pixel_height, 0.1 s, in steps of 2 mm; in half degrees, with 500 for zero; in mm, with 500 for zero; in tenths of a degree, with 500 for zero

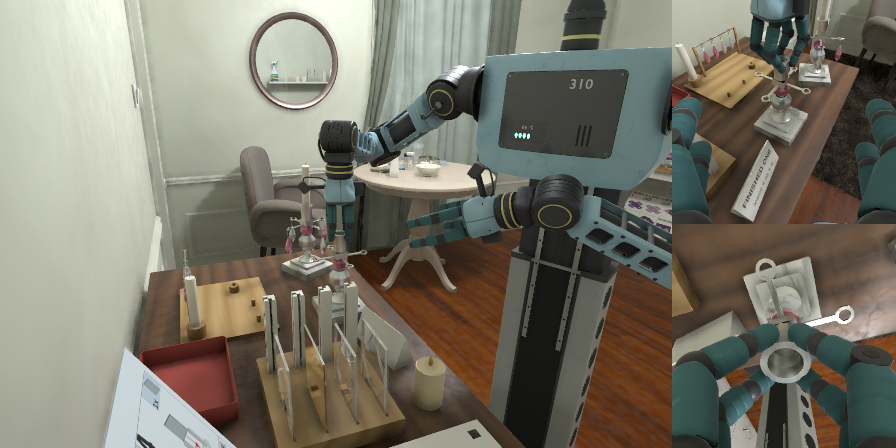R 7 324 869, 0 100 0, -8 0 100, 5, tips 19 -11 128, 19 11 130, -19 15 130, -19 -14 130. L 182 252 731, -71 37 60, 65 0 76, 112, tips 19 66 131, 19 -66 131, -19 -66 131, -19 66 131. Base. Camera 1306, 0 32 95, 100 0 0

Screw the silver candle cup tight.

R338234491500500500502t500498500i500502500m500502500r500498500 L430224527i500500500m500500500
